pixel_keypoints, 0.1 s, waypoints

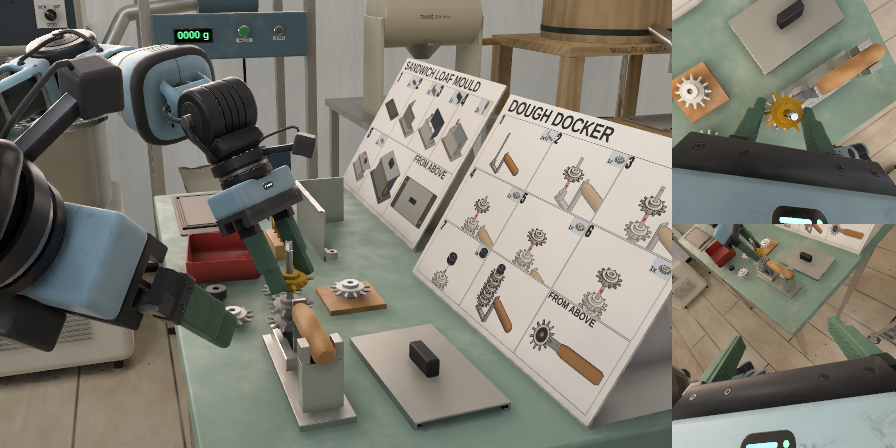R -126 52 455, 26 38 89, 93 16 -34, 110. L -55 60 855, 40 91 8, -48 29 -83, 48. Camera 434, -1 -94 -33

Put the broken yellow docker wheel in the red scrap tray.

R176520500 L410383483439535488465512480
